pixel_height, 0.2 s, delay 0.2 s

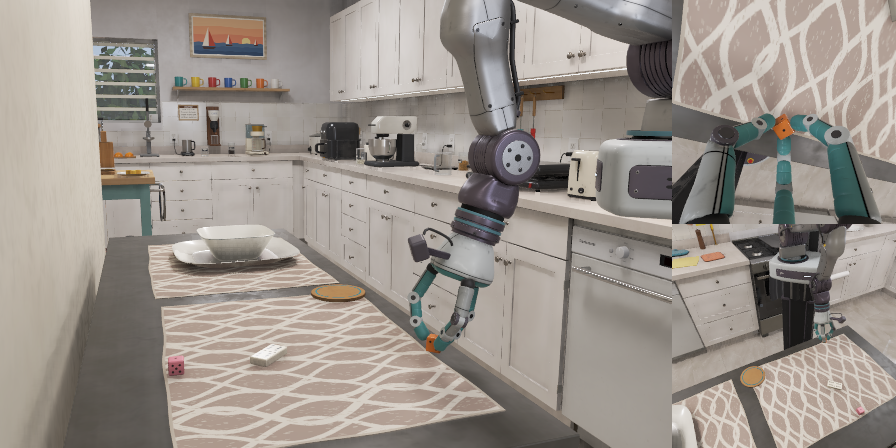R 121 252 696, -33 94 -8, -15 3 99, 18, tips 0 -17 123, 13 7 122, -13 8 122. Camera 291, 0 16 99, 100 0 0

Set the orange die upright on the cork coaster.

R433324052500502500485t500503499i497498499m504497498
